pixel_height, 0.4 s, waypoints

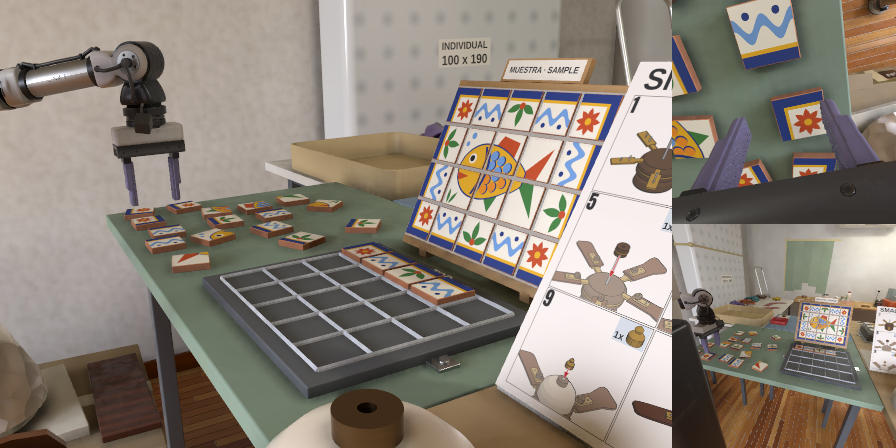R -322 228 1064, 0 100 0, -89 0 -45, 60. Base. Camera 285, -1 26 96, 100 4 0

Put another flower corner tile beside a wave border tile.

R146196052500500500500
